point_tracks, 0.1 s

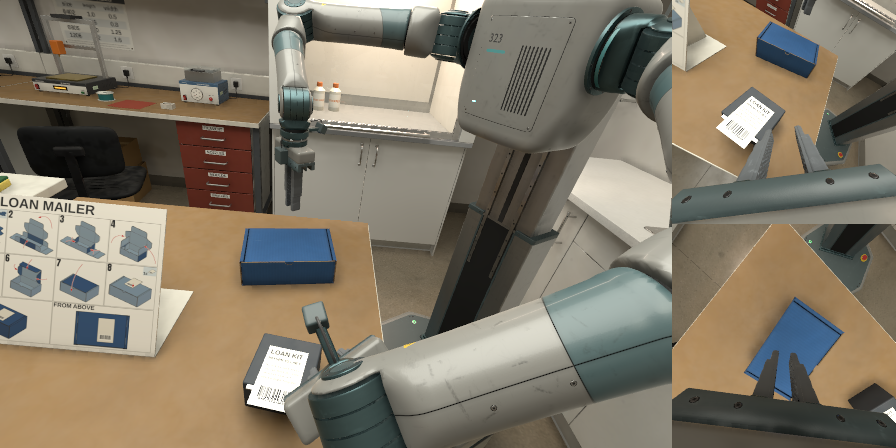R -118 -56 872, -9 85 52, 56 48 -68, 20. L -9 225 508, -11 27 96, 84 -50 24, 40. Base. Camera 1388, 9 -85 -52
0: (292.8, 160.5, 0.809)
1: (288.3, 199.3, 0.885)
2: (295.2, 205.7, 0.858)
10: (338.6, 380.3, 0.393)
11: (345.1, 354.3, 0.515)
12: (313.2, 377.1, 0.500)
base: (0.000, 0.000, 0.000)

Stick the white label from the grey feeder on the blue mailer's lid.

0: (289.5, 155.2, 0.829)
1: (285.4, 193.5, 0.906)
2: (292.0, 199.6, 0.879)
10: (355.2, 407.4, 0.388)
11: (332.3, 357.5, 0.508)
12: (314.6, 395.4, 0.491)
